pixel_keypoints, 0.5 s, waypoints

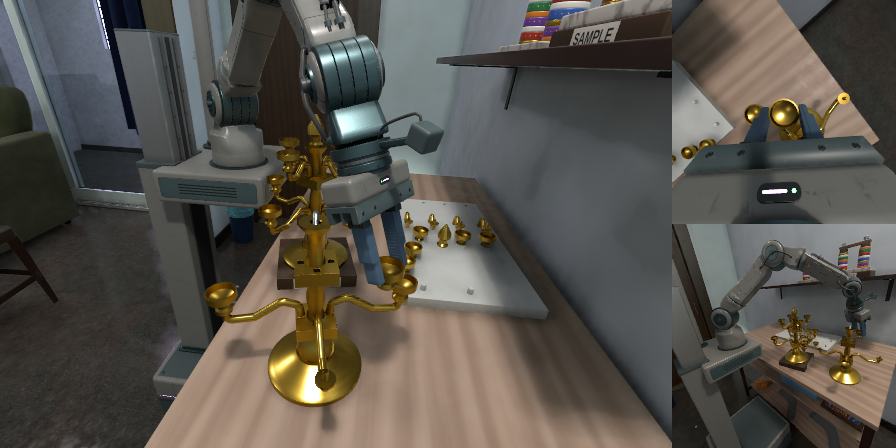R 63 51 403, 24 94 24, -67 34 -66, 41. Base. Camera 439, 3 -89 -45

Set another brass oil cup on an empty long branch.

R464500302511643317477684318 B500500500
